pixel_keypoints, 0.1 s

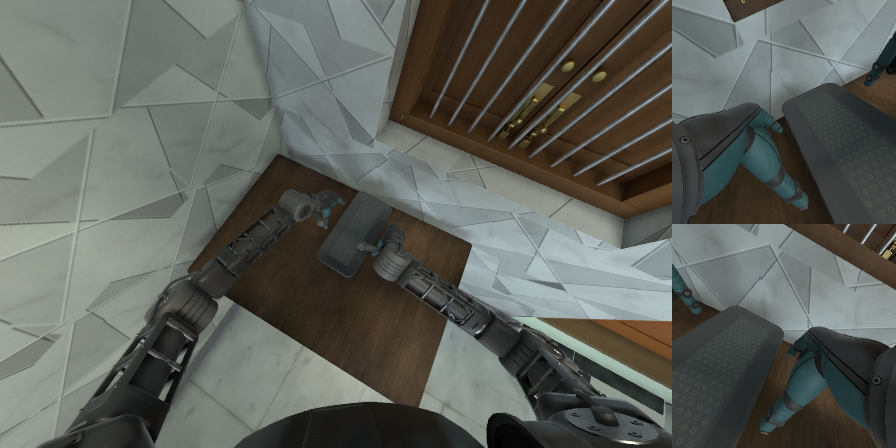R 163 55 783, -12 26 96, 55 -79 28, 71, tips 16 -12 123, 16 104 124, 7 43 74, -10 40 66. L -5 -39 828, 21 46 86, -54 79 -29, 70, tips 16 12 123, 17 -102 125, 7 -44 74, -10 -41 66. Base. Head -6 69. Camera 1605, 0 -36 -93

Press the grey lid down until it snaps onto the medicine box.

R559510488539539488552504492t500500500i499502499m500500500r500500500 L490453489490497488505466492t499501500i498497499m500500499r500500500 B500500500 E500500
